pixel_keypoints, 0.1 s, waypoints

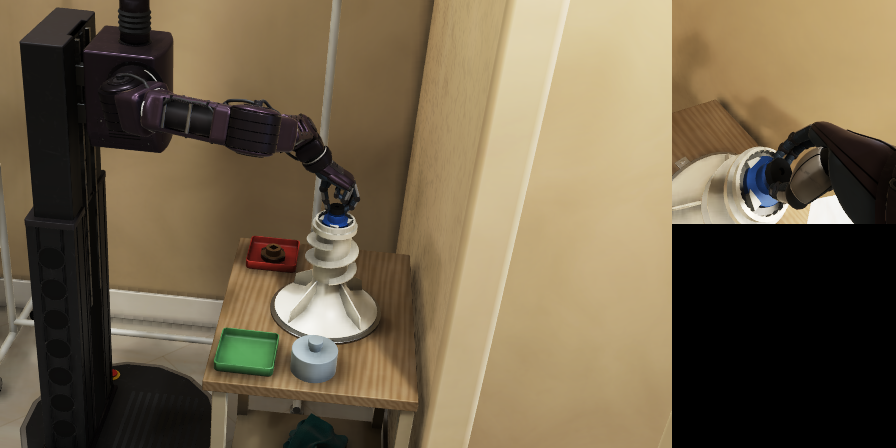R 2 -40 1940, -10 86 51, 99 4 12, 25, tips 9 20 104, 22 56 105, 5 59 105, -9 36 47, -18 35 43. Base. Camera 1208, 10 -86 -50

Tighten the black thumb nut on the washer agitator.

R505398500485471499515473501t502487500i500514500m500512500r500499502l501499501 B500500500
